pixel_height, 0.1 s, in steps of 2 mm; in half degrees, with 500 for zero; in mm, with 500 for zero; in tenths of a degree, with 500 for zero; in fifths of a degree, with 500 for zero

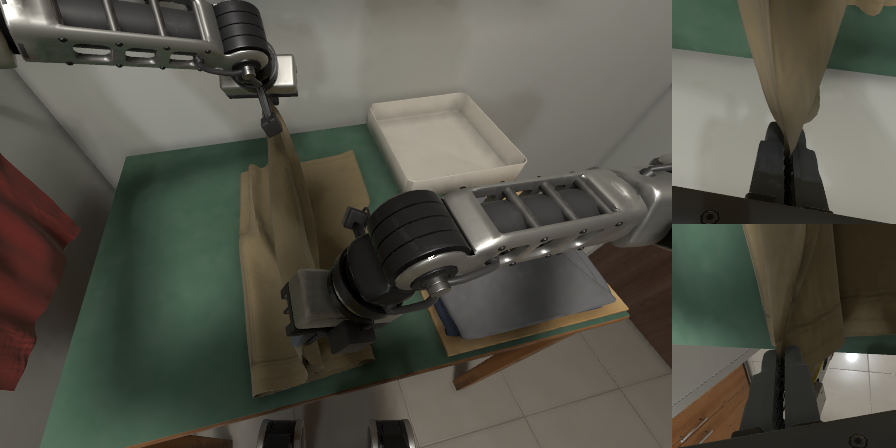R -39 371 114, -48 88 -7, 85 48 22, 4. L -121 301 524, -4 74 67, -100 0 -6, 3. Base. Head 0 53. Camera 1274, 0 79 61, 100 0 0

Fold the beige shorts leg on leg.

R289335457502499497496 L257089496499496500499 B500500500 E501499
